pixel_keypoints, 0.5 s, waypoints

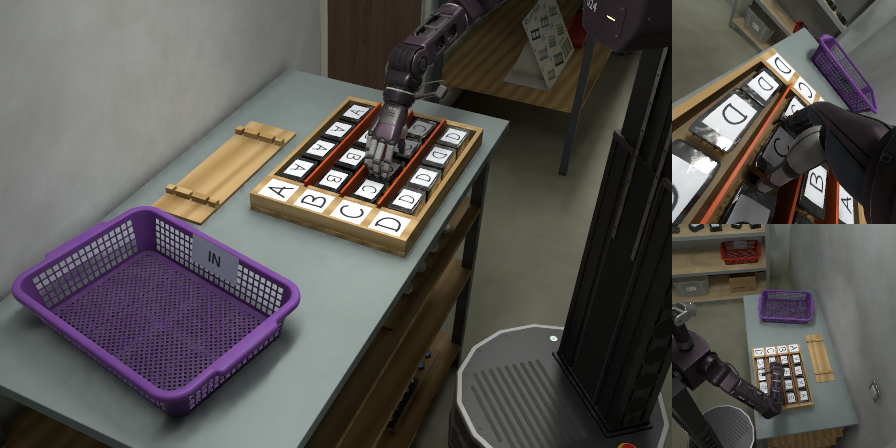R 114 -127 1587, 3 75 66, -47 59 -66, 80, tips 13 -7 104, 18 86 105, 3 85 105, -11 86 102, -23 84 88. Base. Camera 924, 1 -79 -61

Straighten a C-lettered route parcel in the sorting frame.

R555334500564390499544428501t500500500i500500500m500501500r500500500l500502499
